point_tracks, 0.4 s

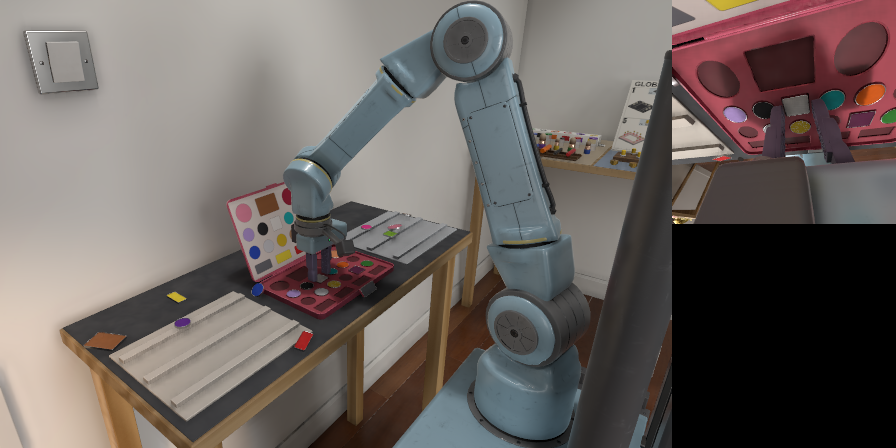R -41 94 861, 1 93 37, 62 -29 73, 28. Camera 441, -1 -92 -38
0: (312.1, 213.3, 0.817)
1: (305.1, 277.2, 0.843)
2: (321.8, 267.8, 0.878)

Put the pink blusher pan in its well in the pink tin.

0: (314.8, 200.6, 0.817)
1: (305.9, 266.2, 0.838)
2: (326.7, 254.9, 0.883)
